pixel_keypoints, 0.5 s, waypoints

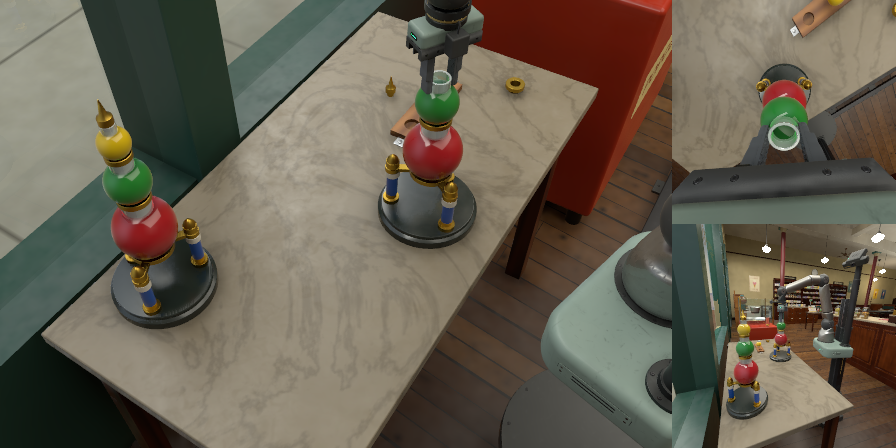R 171 -237 1175, 3 64 77, 89 -36 27, 38. Base. Camera 1085, -3 -64 -77

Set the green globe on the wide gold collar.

R609193501584296499620276502 B500500500
